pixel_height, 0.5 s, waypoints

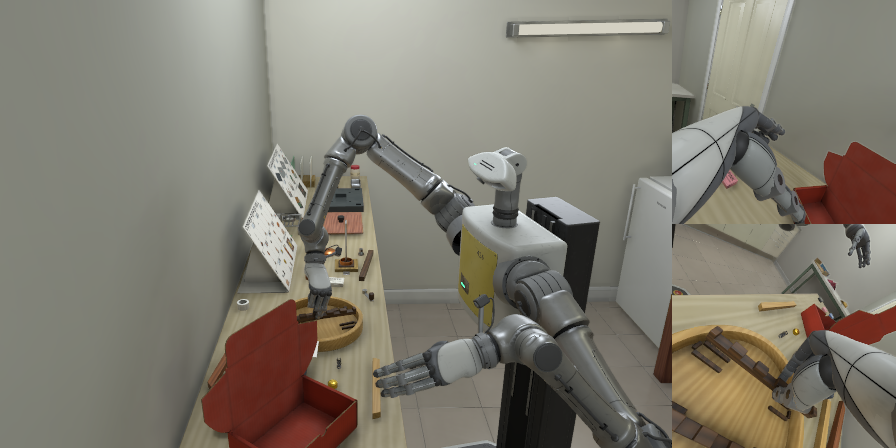R -74 869 1462, -22 97 -5, 31 2 -95, 1, tips 16 38 134, 17 63 135, 7 48 68, -11 47 60. L 104 640 872, -78 50 36, 55 28 79, 104, tips 9 10 133, 25 -112 135, 6 -113 135, -11 -113 131. Base. Camera 948, -1 37 93, 100 2 0

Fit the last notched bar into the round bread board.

R316315070500500500499t500506498i500495498m500500501r500499501 L397368308500500500500 B500500500
